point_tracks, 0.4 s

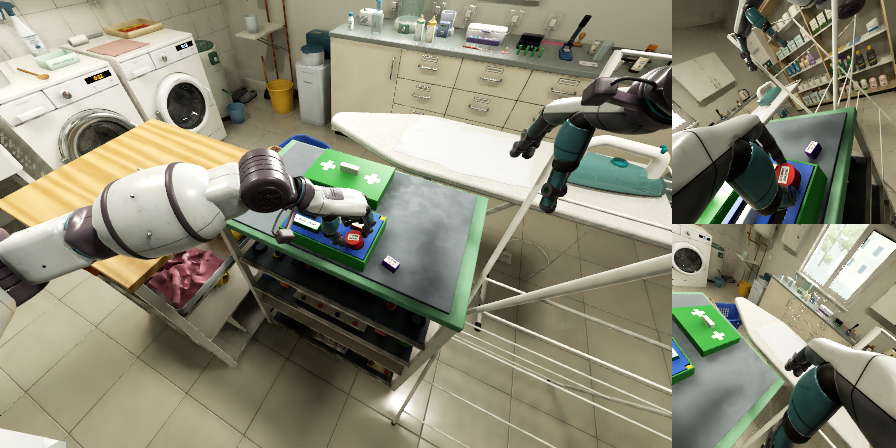R 348 -89 465, 0 64 77, 14 -76 64, 119, tips 21 -14 152, 30 130 154, 6 130 155. L 40 28 612, 21 58 79, -93 37 -3, 20, tips 21 -30 153, 22 -85 155, 9 -56 79. Camera 575, 0 -64 -77
0: (582.3, 104.8, 0.373)
1: (548.2, 200.1, 0.421)
2: (521.3, 149.1, 0.509)
3: (0.021, -0.014, 0.152)
4: (0.030, 0.130, 0.154)
5: (0.006, 0.130, 0.155)
10: (342.5, 201.6, 0.517)
11: (344.2, 238.2, 0.611)
12: (360.2, 231.7, 0.612)
13: (0.021, -0.030, 0.153)
14: (0.022, -0.085, 0.155)
15: (0.009, -0.056, 0.079)

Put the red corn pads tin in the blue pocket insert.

0: (582.4, 104.8, 0.373)
1: (548.2, 200.1, 0.421)
2: (521.3, 149.1, 0.509)
10: (354.0, 199.2, 0.523)
11: (348.9, 237.0, 0.614)
12: (358.9, 234.0, 0.618)
13: (0.022, -0.036, 0.152)
14: (0.023, -0.079, 0.154)
15: (0.009, -0.055, 0.082)
